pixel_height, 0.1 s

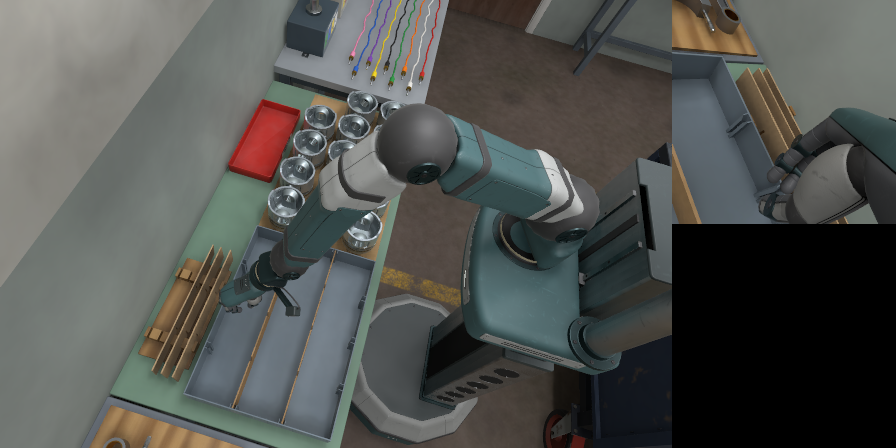R -92 939 319, 6 100 7, -98 8 -18, 12, tips 15 33 124, 21 60 126, 4 61 125. Base. Camera 1069, 11 86 50, 99 -12 0

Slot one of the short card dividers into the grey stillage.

R227298135513479492499t500500500i500500500m500500500 B500500500
